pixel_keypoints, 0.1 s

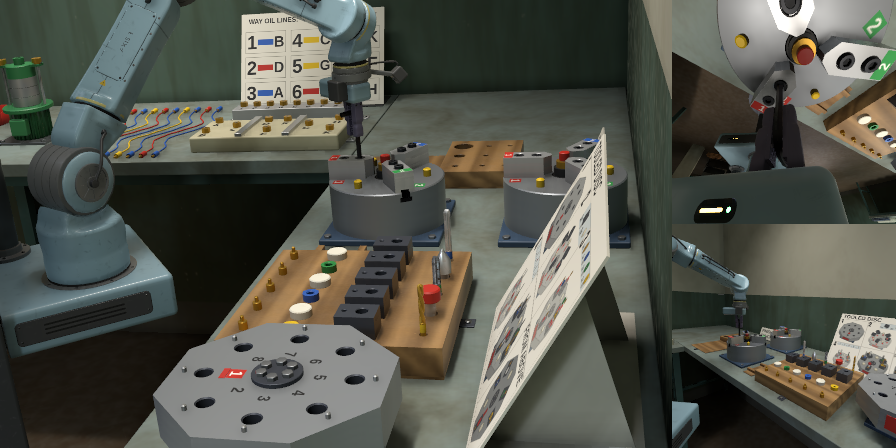R 36 -170 1724, 9 94 34, 57 23 -79, 7. Base. Camera 622, -9 -93 -35

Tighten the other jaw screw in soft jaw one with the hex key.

R512259501517356500519360502 B500500500
